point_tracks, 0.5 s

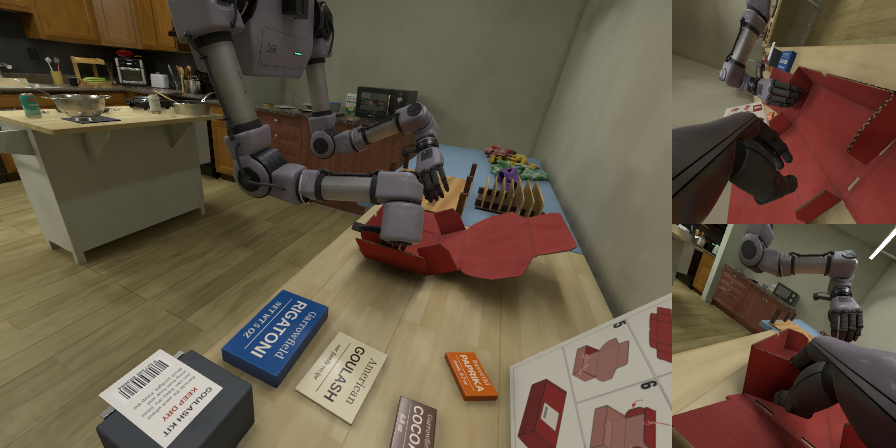R 123 59 764, -7 68 73, 29 -68 67, 0, tips 15 42 124, 21 55 125, 5 54 125, -11 51 121, -29 51 109. L 285 -81 884, 38 92 13, 48 -31 82, 16, tips 15 -31 124, 22 -62 125, 5 -62 125, -12 -63 121, -32 -64 109. Base. Camera 1241, 7 -90 -44
0: (393.7, 212.8, 0.676)
1: (382.9, 249.3, 0.757)
2: (384.4, 243.4, 0.771)
3: (0.015, 0.042, 0.124)
4: (0.021, 0.055, 0.125)
5: (0.005, 0.054, 0.125)
6: (-0.011, 0.051, 0.121)
7: (-0.029, 0.051, 0.109)
10: (418.5, 156.3, 0.869)
11: (433.7, 193.7, 0.899)
12: (431.1, 196.6, 0.870)
13: (0.015, -0.031, 0.124)
14: (0.022, -0.062, 0.125)
15: (0.005, -0.062, 0.125)
16: (-0.012, -0.063, 0.121)
17: (-0.032, -0.064, 0.109)
base: (0.000, 0.000, 0.000)

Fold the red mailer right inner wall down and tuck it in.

0: (393.9, 213.0, 0.677)
1: (383.1, 249.3, 0.758)
2: (384.6, 243.4, 0.771)
3: (0.019, 0.071, 0.109)
4: (0.020, 0.042, 0.119)
5: (0.005, 0.046, 0.121)
6: (-0.011, 0.046, 0.119)
10: (435.8, 159.8, 0.881)
11: (443.2, 197.8, 0.928)
12: (440.2, 201.7, 0.885)
13: (0.015, -0.023, 0.125)
14: (0.023, -0.070, 0.125)
15: (0.005, -0.070, 0.125)
16: (-0.013, -0.071, 0.122)
17: (-0.033, -0.071, 0.109)
